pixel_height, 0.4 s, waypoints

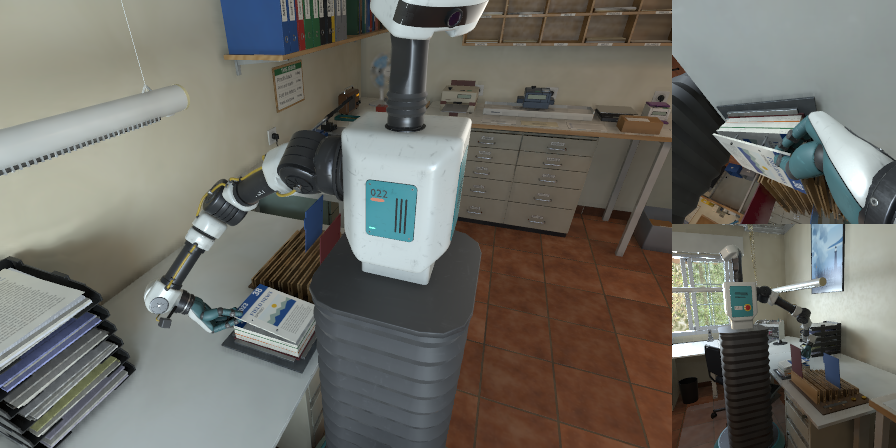R -310 767 787, 97 4 22, -3 100 -5, 0, tips 16 39 124, 21 53 126, 4 51 125, -12 49 121, -26 52 107. Base. Camera 864, -2 51 86, 100 4 0

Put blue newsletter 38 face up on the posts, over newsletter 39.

R238317088496498519501t502535481i497476488m500495498r501496498l500500500
